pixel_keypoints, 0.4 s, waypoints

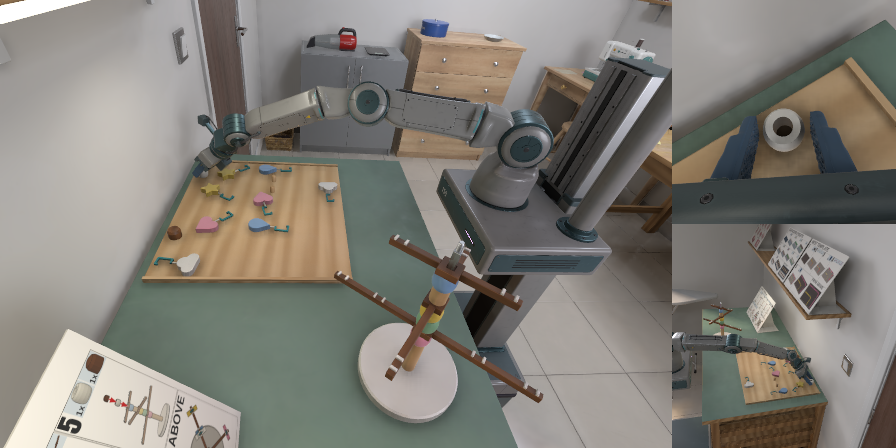R -413 -169 1033, -67 36 65, 41 -56 72, 42. Base. Camera 597, 8 -76 -64

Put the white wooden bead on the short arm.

R384389501360425501374412501 B500500500
